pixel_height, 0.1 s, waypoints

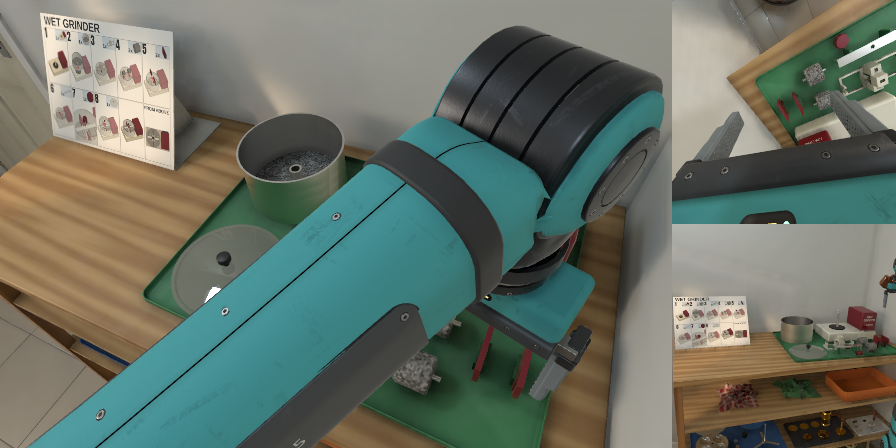R 85 371 181, 0 100 0, -74 0 67, 110. Base. Camera 667, -8 75 66, 99 10 0

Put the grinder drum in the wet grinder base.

R475339297500500500500 B515500500
